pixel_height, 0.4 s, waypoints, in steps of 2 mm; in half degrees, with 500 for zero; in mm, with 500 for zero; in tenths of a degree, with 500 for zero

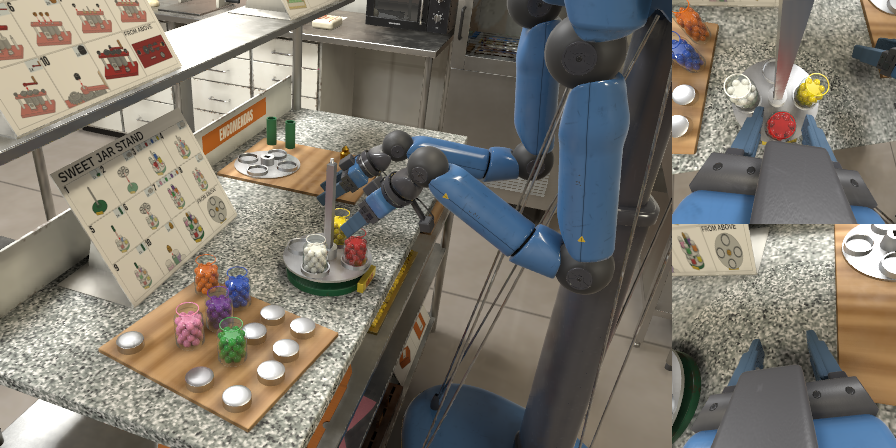R 4 708 1398, -76 64 8, 11 0 99, 62. L 72 630 1109, -52 77 38, 59 0 81, 55. Base. Camera 1623, 2 50 87, 100 -4 0

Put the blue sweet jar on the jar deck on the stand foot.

L344218509501505502500 B500500500
